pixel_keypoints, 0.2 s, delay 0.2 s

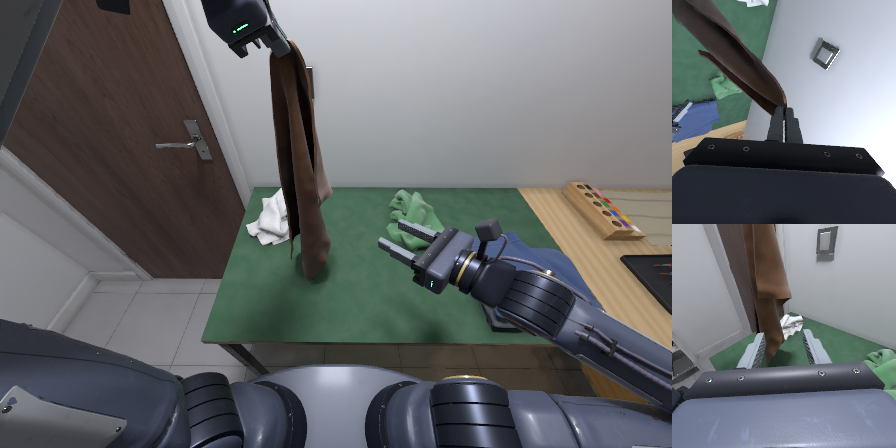R 112 21 470, -70 -39 60, 70 -54 47, 54. L -75 -236 318, 23 -9 97, -29 -96 -2, 3. Base. Head 0 49. Camera 1463, 0 -66 -75

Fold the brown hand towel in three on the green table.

R602551489535513520560489502 L413122576453210549459230553 B500500500
